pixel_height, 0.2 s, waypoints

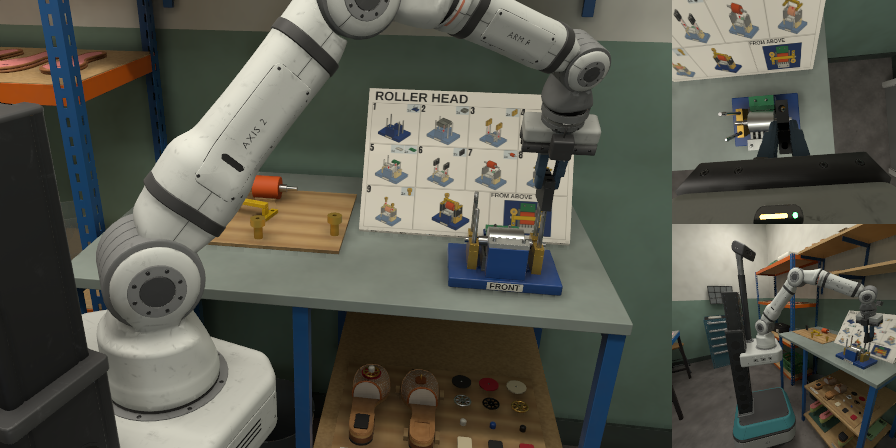R 356 362 984, 5 94 35, 99 0 -15, 15. Base. Camera 547, 0 41 91, 100 -1 0

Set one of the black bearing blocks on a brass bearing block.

R545188170500500500485 B500500500
